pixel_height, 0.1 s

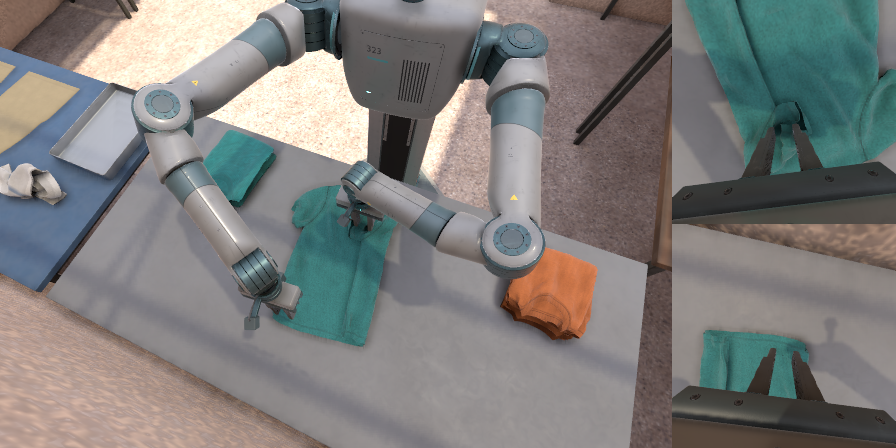R -182 886 155, 3 99 -12, -95 7 31, 30. L 27 947 418, 5 100 2, -92 3 40, 32. Base. Camera 979, -5 91 40, 100 6 0

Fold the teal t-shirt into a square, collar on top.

R284310093 L363224024500500500500 B500500500
